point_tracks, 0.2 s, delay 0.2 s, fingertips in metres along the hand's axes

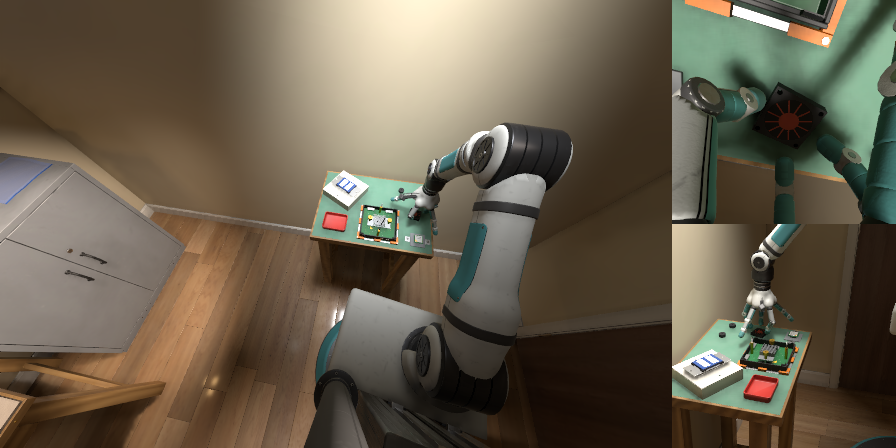R 350 -51 963, 0 50 87, 75 -58 33, 59, tips 0 -37 147, 111 -36 131, 22 31 147, -22 31 147, -113 -37 129. Camera 834, 0 -51 -86
0: (426.2, 194.0, 0.859)
1: (410.5, 216.3, 0.950)
2: (422.0, 206.0, 0.976)
3 thumb: (0.000, -0.037, 0.147)
4 index: (0.111, -0.036, 0.131)
5 middle: (0.022, 0.031, 0.147)
6 ring: (-0.022, 0.031, 0.147)
7 little: (-0.113, -0.037, 0.129)

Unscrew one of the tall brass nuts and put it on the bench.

0: (426.3, 193.6, 0.857)
1: (410.3, 216.2, 0.948)
2: (422.3, 205.5, 0.975)
3 thumb: (0.000, -0.040, 0.147)
4 index: (0.112, -0.036, 0.130)
5 middle: (0.023, 0.033, 0.147)
6 ring: (-0.024, 0.033, 0.147)
7 little: (-0.112, -0.037, 0.130)
